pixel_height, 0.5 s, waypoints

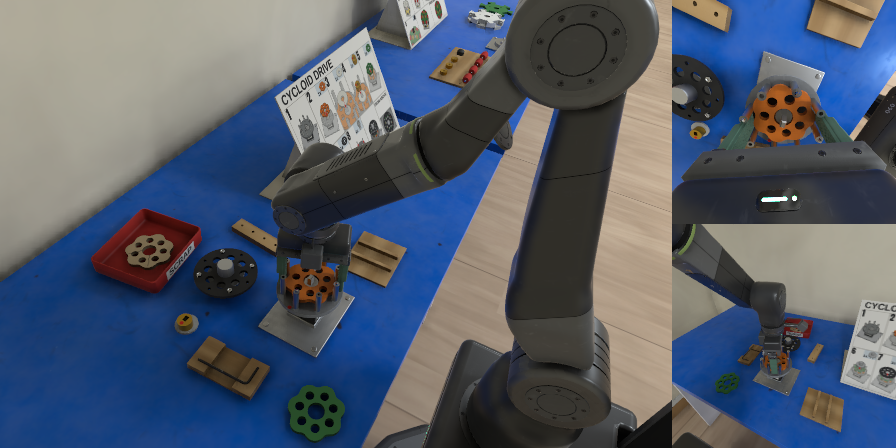R 16 640 526, 0 100 0, 100 0 -9, 88. Base. Camera 736, 6 69 72, 100 -9 0

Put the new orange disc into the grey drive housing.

R311280092500500500510 B500500500
